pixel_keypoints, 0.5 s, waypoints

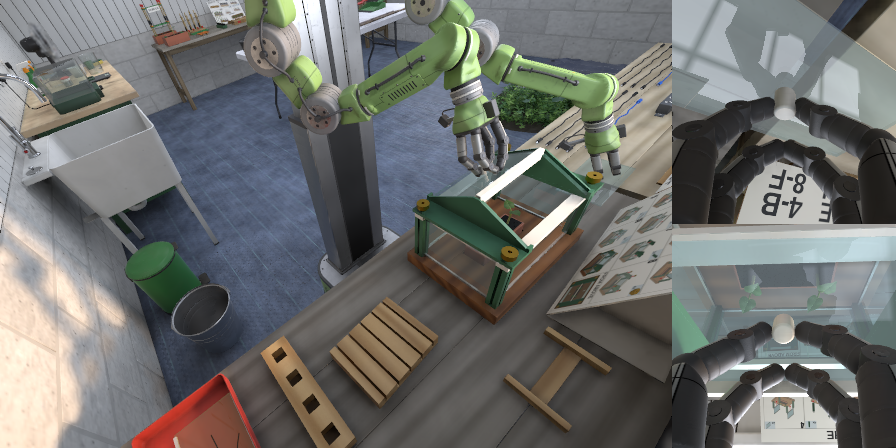R 334 -125 676, 42 87 27, 80 -49 35, 15, tips 18 -15 146, 18 16 145, -18 8 146, -18 -7 146. L 767 -148 879, 53 71 46, 37 -68 63, 10, tips 19 13 146, 18 -13 146, -18 -5 146, -18 5 146. Base. Camera 661, -17 -72 -68

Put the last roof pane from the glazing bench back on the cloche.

R635334500644421497658406503t500494500i500505501m500512500r500487500 L763365495768416492769422499t500484492i500523489m500522487r500478487 B500500500
